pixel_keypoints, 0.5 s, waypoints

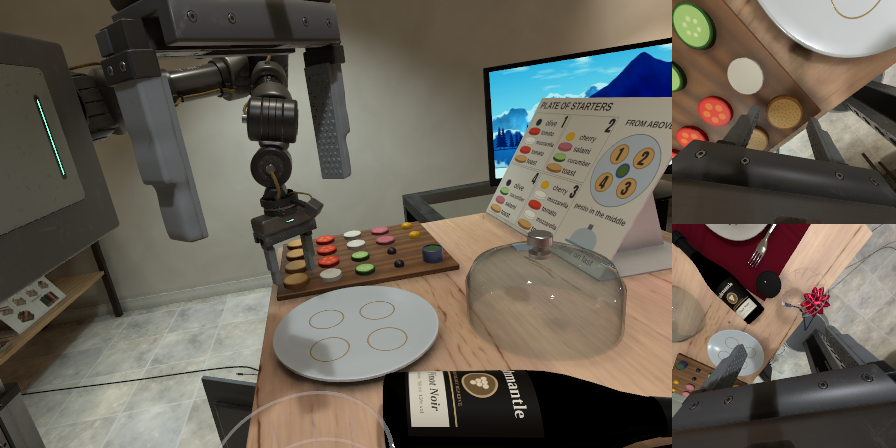R -37 -24 240, 15 94 30, -60 33 -73, 110. L -82 91 793, 15 94 30, -78 30 -55, 66. Base. Camera 349, -15 -94 -30

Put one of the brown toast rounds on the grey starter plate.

R389114499 L447493506 B500500500
